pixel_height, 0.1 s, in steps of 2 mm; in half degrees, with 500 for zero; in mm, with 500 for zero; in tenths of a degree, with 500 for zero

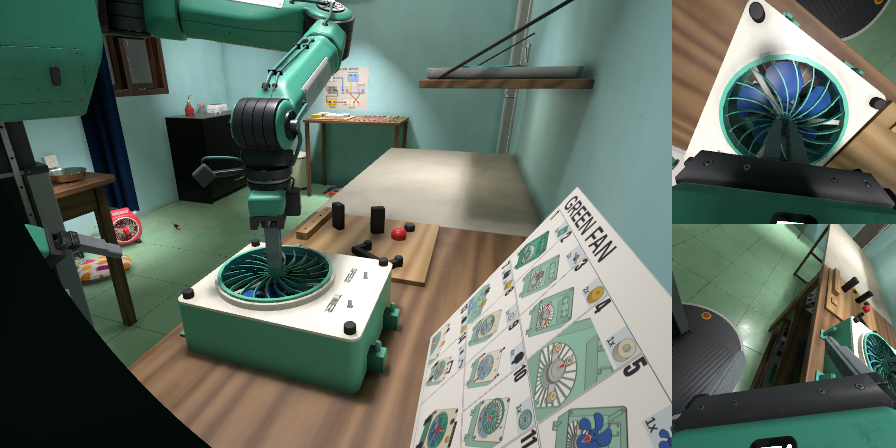R -399 290 523, 36 57 74, 79 -61 9, 110. L -100 272 533, 0 100 0, -5 0 100, 8. Base. Camera 1153, 0 37 93, 100 1 0

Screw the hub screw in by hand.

R085272432 L275258441500553500492 B500500500
